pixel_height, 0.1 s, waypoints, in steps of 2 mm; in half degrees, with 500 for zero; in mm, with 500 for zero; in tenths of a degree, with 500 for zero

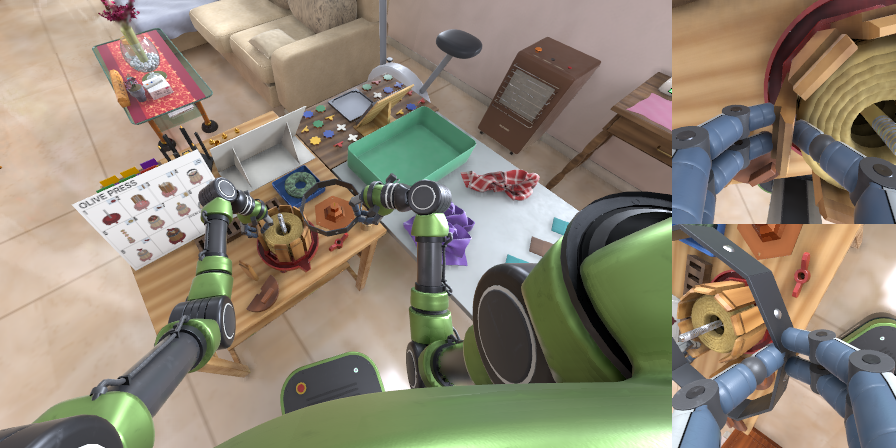R 69 655 424, -31 92 22, 85 37 -38, 0, tips 0 -7 145, 12 7 146, -12 7 146. L -264 826 465, -7 100 -2, 95 7 30, 8, tips 0 12 144, 12 -13 146, -12 -13 146. Base. Camera 1757, 0 86 51, 100 0 0

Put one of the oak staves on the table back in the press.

R359213552500500500500t500523486i500484492m500483491 L258232460501500499492t500479490i500519491m500520491 B499500501
